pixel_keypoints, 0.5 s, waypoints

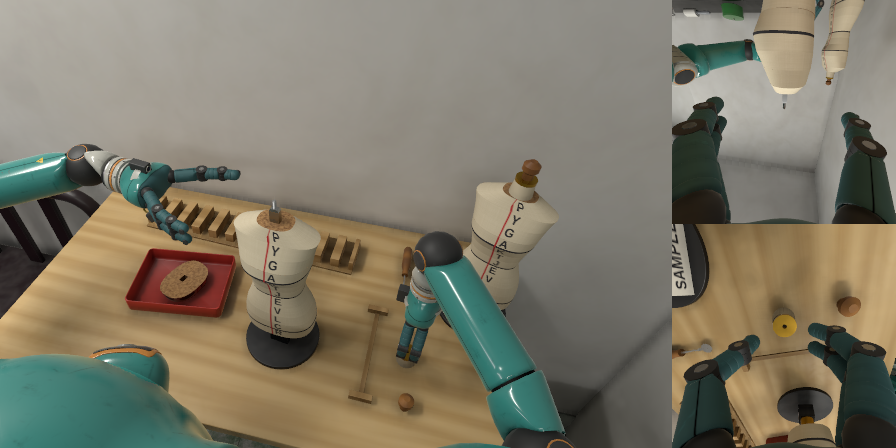R 145 212 863, -4 71 71, -35 65 -67, 53, tips 0 -36 146, 12 34 146, -12 35 147. L -205 -36 732, 94 28 -22, 35 -65 67, 126, tips 0 75 146, 12 -74 147, -12 -74 146. Base. Camera 834, 5 -71 -70

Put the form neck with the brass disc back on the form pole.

R584626526577659520569701528t500502500i500497500m500497500 L309436500393426498346508502t500500500i500500500m500500500
